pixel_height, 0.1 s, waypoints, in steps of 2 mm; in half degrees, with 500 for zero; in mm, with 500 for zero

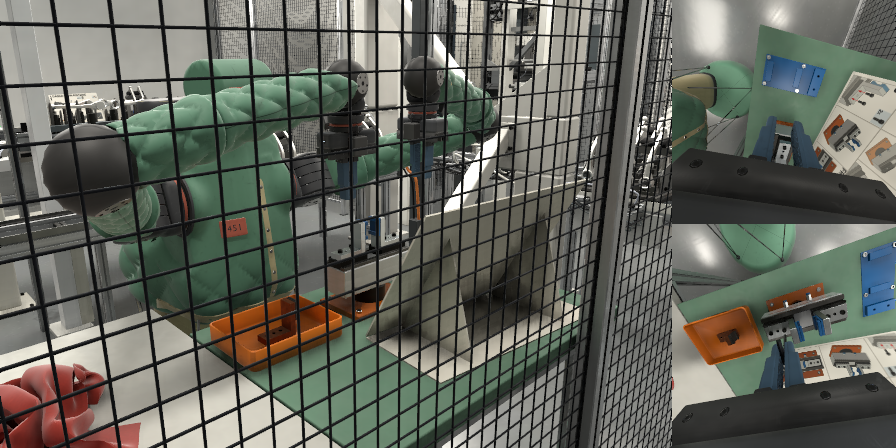R 18 247 1078, 1 100 0, 80 -1 60, 4. L 187 244 1254, 0 100 0, 66 0 -75, 22. Camera 1310, -1 28 96, 100 2 0

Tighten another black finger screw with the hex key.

R346192531499443501496 L420171533500500500500
